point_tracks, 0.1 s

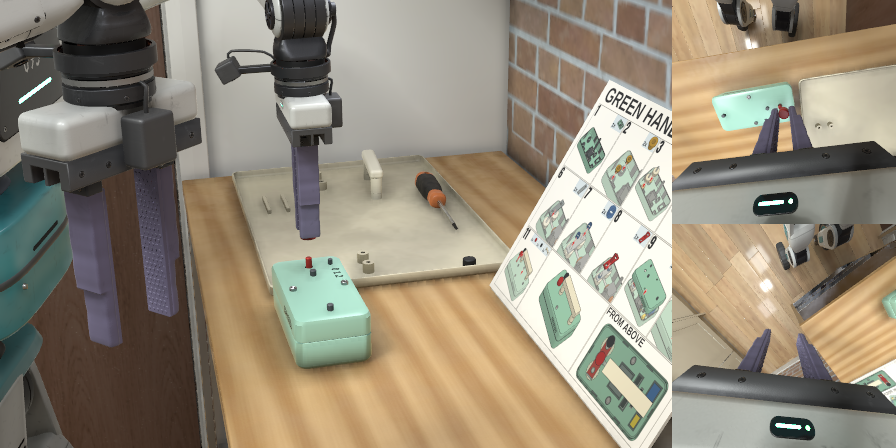R -151 66 787, 3 93 35, 57 -31 76, 49. L -35 -1 1284, 3 93 37, -19 -35 92, 19. Base. Camera 574, -3 -93 -36
0: (116.4, 158.2, 0.745)
1: (99.4, 328.7, 0.761)
2: (165.3, 294.6, 0.814)
10: (302.4, 127.9, 1.240)
11: (304.1, 216.8, 1.302)
12: (309.3, 228.0, 1.266)
base: (0.000, 0.000, 0.000)

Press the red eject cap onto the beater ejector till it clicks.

0: (116.2, 158.0, 0.745)
1: (99.4, 328.4, 0.762)
2: (165.3, 294.3, 0.814)
10: (303.3, 142.2, 1.238)
11: (306.5, 233.5, 1.290)
12: (309.3, 239.5, 1.272)
